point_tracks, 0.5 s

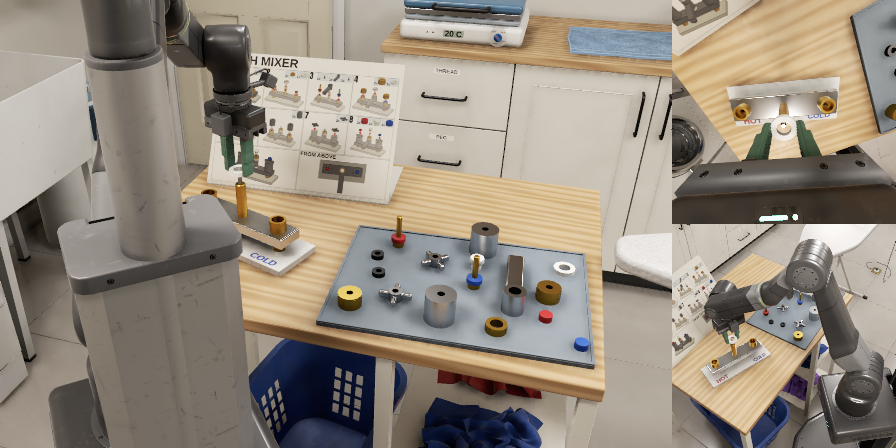R -181 -108 1311, 0 86 51, 80 30 -51, 34. Base. Camera 737, 0 -86 -51
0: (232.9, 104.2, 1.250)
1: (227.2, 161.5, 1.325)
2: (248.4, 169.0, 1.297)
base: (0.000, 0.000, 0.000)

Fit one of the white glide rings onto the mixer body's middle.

0: (233.6, 118.3, 1.263)
1: (230.2, 174.8, 1.336)
2: (247.4, 181.1, 1.313)
